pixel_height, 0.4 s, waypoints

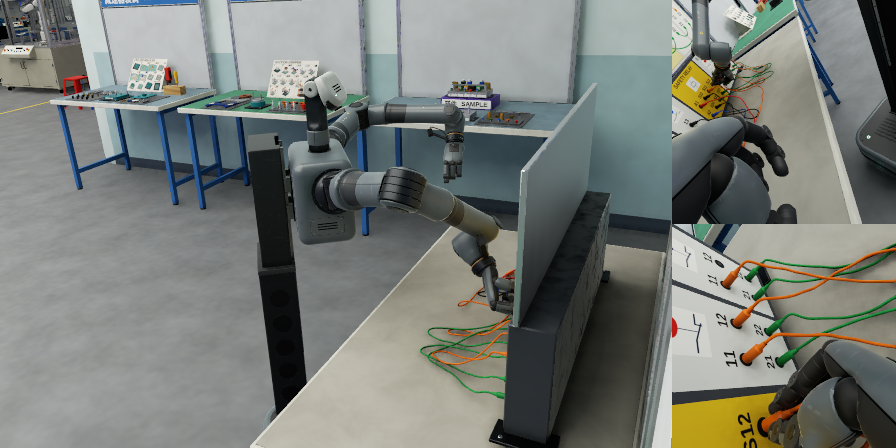R 421 794 1314, 86 19 -46, -45 71 -54, 0, tips 16 37 123, 24 58 127, 6 43 123, -14 43 56. L 358 729 2080, 0 100 0, 16 0 99, 14, tips 17 -25 108, 26 -68 109, 6 -44 75, -13 -41 66. Base. Camera 921, -2 39 92, 100 6 0

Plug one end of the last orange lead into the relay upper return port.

R533305126500500500500t505532485i498477491m500489493r500500500 L449180191500500500501t500500500i499500500m500500500r500500500 B500500500
